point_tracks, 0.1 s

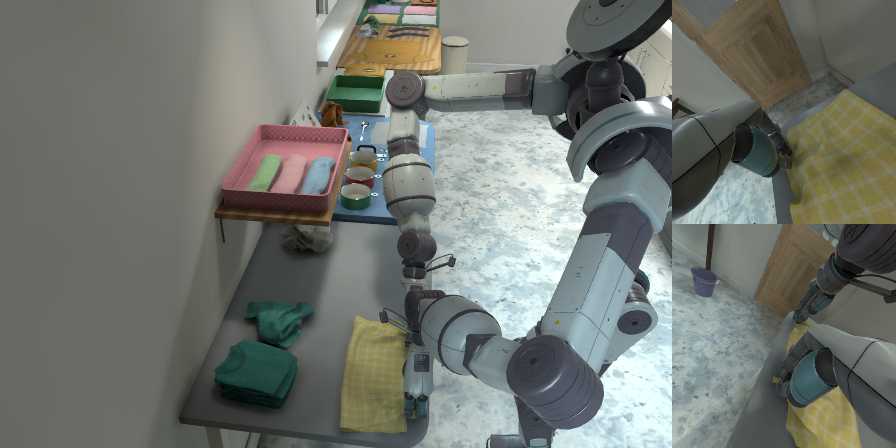R 219 311 1568, 0 85 53, -18 52 -83, 1, tips 22 49 151, 29 71 153, 6 71 153. L 184 440 1372, 1 81 58, 7 -58 81, 0, tips 21 -50 154, 30 -67 155, 6 -62 154. Base. Camera 1892, -1 -83 -56
0: (418.5, 302.7, 1.504)
1: (415.3, 333.9, 1.577)
2: (414.8, 339.1, 1.560)
3: (0.022, 0.049, 0.151)
4: (0.029, 0.071, 0.153)
5: (0.006, 0.071, 0.153)
10: (415.1, 373.5, 1.303)
11: (411.4, 403.1, 1.380)
12: (411.7, 410.1, 1.364)
13: (0.021, -0.050, 0.154)
14: (0.030, -0.067, 0.155)
15: (0.006, -0.062, 0.154)
base: (0.000, 0.000, 0.000)

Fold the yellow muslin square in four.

0: (418.3, 302.8, 1.504)
1: (415.1, 334.1, 1.577)
2: (414.7, 339.1, 1.560)
3: (0.023, 0.052, 0.150)
4: (0.029, 0.069, 0.152)
10: (415.2, 374.2, 1.305)
11: (411.8, 403.5, 1.383)
12: (412.1, 410.5, 1.367)
13: (0.023, -0.067, 0.148)
14: (0.029, -0.056, 0.152)
15: (0.006, -0.058, 0.152)
